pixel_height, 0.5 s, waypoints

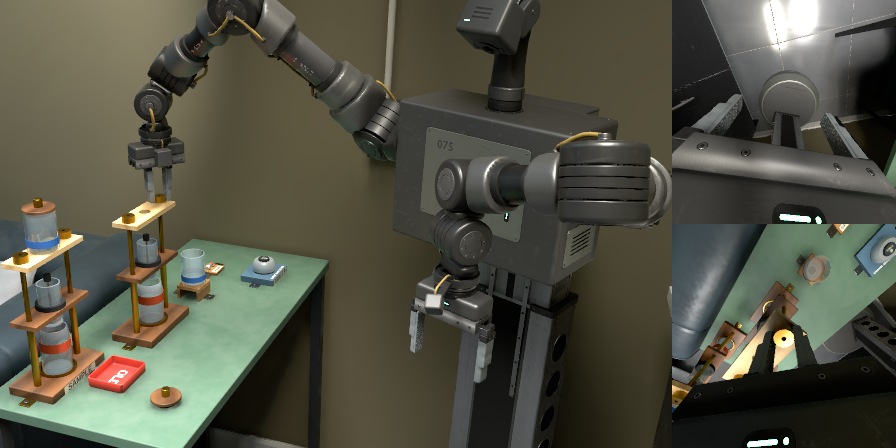R -370 557 1533, 0 100 0, 82 0 58, 26. L 196 620 1001, 0 100 0, -74 0 68, 110. Base. Camera 853, 1 37 93, 100 -3 0

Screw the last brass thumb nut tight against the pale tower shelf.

R158194296500628500474 L446357234 B500500500
